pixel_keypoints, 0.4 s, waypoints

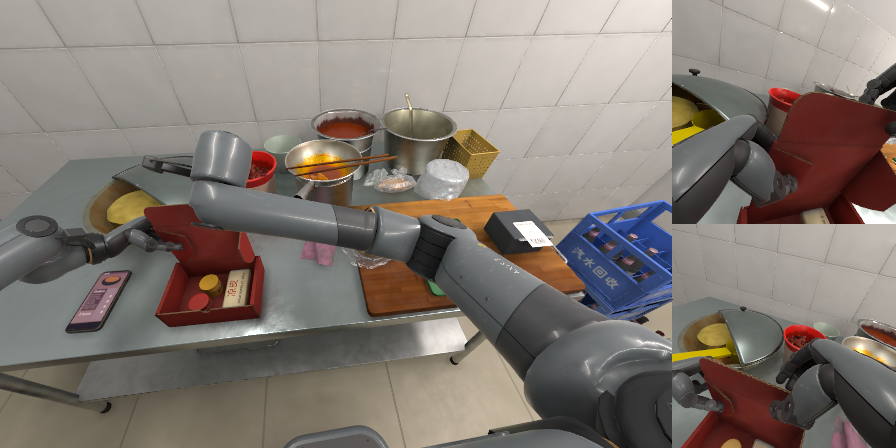R -271 -40 546, -42 66 62, -12 -72 69, 23, tips 17 27 124, 25 66 125, 6 67 124, -13 40 66. L -382 38 613, 80 32 50, 14 72 -68, 6, tips 16 -28 123, 24 -50 124, 6 -50 125, -13 -42 57. Base. Head -8 46. Camera 626, 0 -69 -72

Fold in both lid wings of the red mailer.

R383404499373478508376465491t500506500i500492500m500492500r500500500 L280500497338534486343514504t500507500i501484500m500485499r500501504 B500500500
